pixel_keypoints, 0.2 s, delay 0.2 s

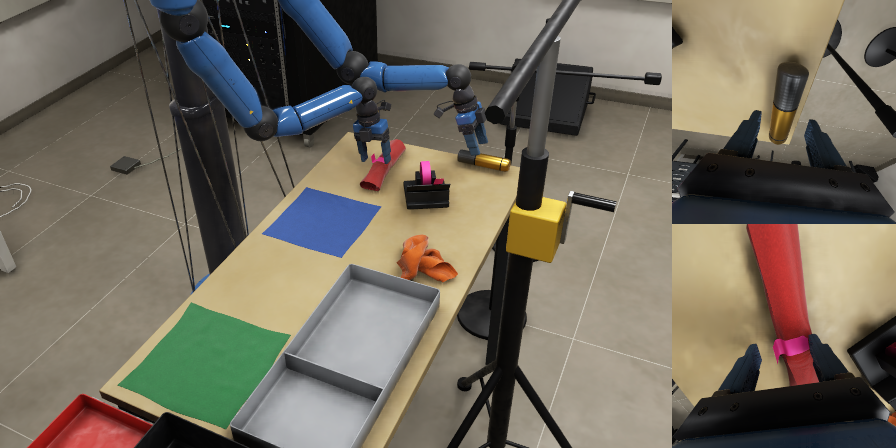R 122 -203 2113, 18 82 54, 87 12 -48, 68. L 431 -237 2086, 36 83 43, 47 -56 68, 62. Base. Camera 1165, -6 -80 -60

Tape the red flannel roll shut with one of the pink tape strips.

R531347500525397501550401501 L630328500
